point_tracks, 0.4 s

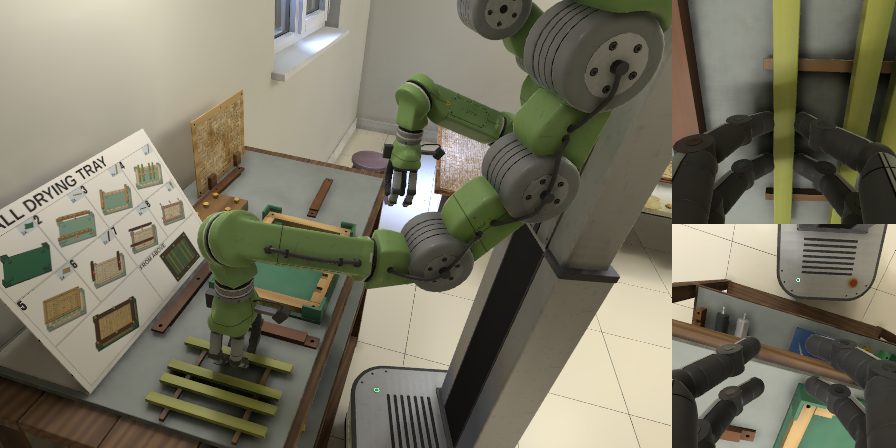R 151 -69 1088, -10 82 56, 6 57 -82, 33, tips 18 -25 147, 18 24 147, -18 24 147, -18 -24 147. L -172 227 771, -9 82 57, -25 53 -81, 11, tips 18 13 146, 18 -14 146, -18 -13 146, -18 14 146. Base. Camera 665, 10 -82 -56
0: (404.9, 150.9, 1.020)
1: (394.0, 189.7, 1.109)
2: (397.8, 200.8, 1.066)
3: (0.018, -0.025, 0.147)
4: (0.018, 0.024, 0.147)
5: (-0.018, 0.024, 0.147)
6: (-0.018, -0.024, 0.147)
10: (234.4, 303.2, 0.703)
11: (233.2, 358.9, 0.758)
12: (240.8, 345.4, 0.783)
13: (0.018, 0.013, 0.146)
14: (0.018, -0.014, 0.146)
15: (-0.018, -0.013, 0.146)
16: (-0.018, 0.014, 0.146)
base: (0.000, 0.000, 0.000)

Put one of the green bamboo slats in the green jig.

0: (404.9, 150.9, 1.020)
1: (393.9, 189.7, 1.109)
2: (397.7, 200.8, 1.066)
3: (0.018, -0.025, 0.146)
10: (235.0, 293.2, 0.699)
11: (235.1, 347.5, 0.759)
12: (240.1, 338.9, 0.775)
13: (0.018, -0.012, 0.131)
14: (0.018, 0.023, 0.123)
15: (-0.018, 0.023, 0.123)
16: (-0.018, -0.023, 0.123)
